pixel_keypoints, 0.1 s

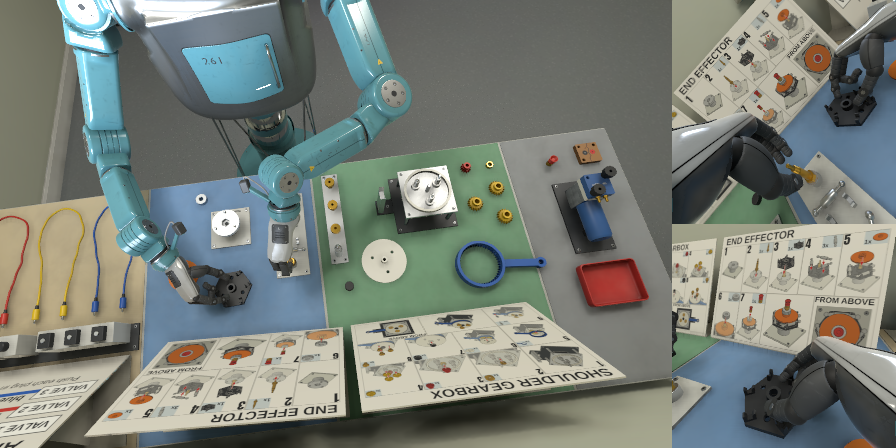R -270 153 892, 70 17 69, 10 94 -33, 18, tips 15 23 124, 15 70 125, 6 44 75. L -116 72 850, 5 33 94, 6 -94 33, 27, tips 15 -26 124, 21 -68 125, 4 -67 125. Base. Camera 1734, -5 -33 -94

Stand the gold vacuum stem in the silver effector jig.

R344589513392584511392602514t500505500i500496500m500500500 L440526524452531522449565520t500500500i500500500m500500500 B500500500
